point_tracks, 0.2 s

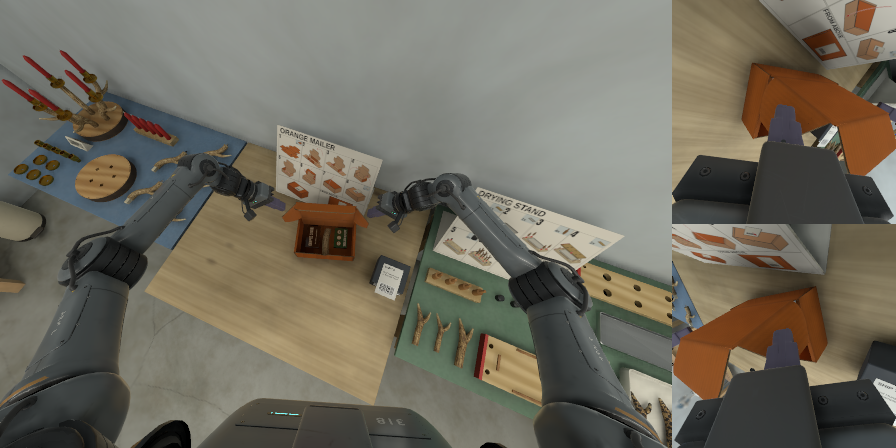R 125 -38 793, -56 18 81, 80 38 47, 0. L -196 -64 803, 57 28 77, 82 -25 -52, 0. Base. Camera 920, 0 -36 -93
0: (397.1, 203.7, 0.696)
1: (368.4, 211.1, 0.788)
2: (372.5, 213.4, 0.797)
10: (251.5, 192.4, 0.711)
11: (282.3, 204.5, 0.798)
12: (278.4, 206.1, 0.808)
base: (0.000, 0.000, 0.000)

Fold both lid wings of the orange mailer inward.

0: (392.1, 201.7, 0.698)
1: (364.0, 209.5, 0.790)
2: (368.2, 211.9, 0.800)
10: (256.7, 191.8, 0.711)
11: (286.8, 203.9, 0.799)
12: (282.9, 205.6, 0.809)
